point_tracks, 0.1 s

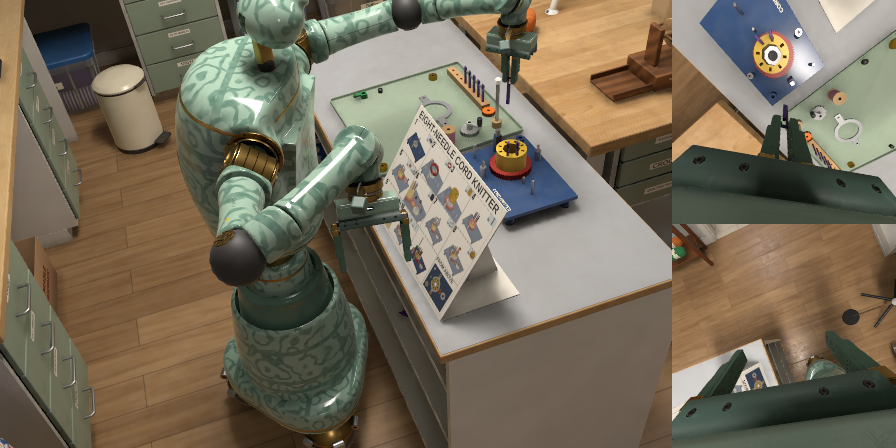R 72 66 1332, 16 94 31, -98 17 -3, 110. L 429 -361 1776, 12 73 68, -82 -31 48, 11. Base. Camera 1241, -12 -73 -68
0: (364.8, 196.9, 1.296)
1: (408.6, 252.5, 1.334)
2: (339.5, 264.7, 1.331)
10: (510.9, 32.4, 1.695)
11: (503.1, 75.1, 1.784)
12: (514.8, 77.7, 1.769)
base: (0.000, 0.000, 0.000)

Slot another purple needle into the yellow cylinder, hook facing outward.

0: (364.8, 197.1, 1.296)
1: (408.6, 252.7, 1.334)
2: (339.5, 264.9, 1.331)
10: (519.2, 47.3, 1.660)
11: (512.1, 90.5, 1.747)
12: (522.6, 92.4, 1.735)
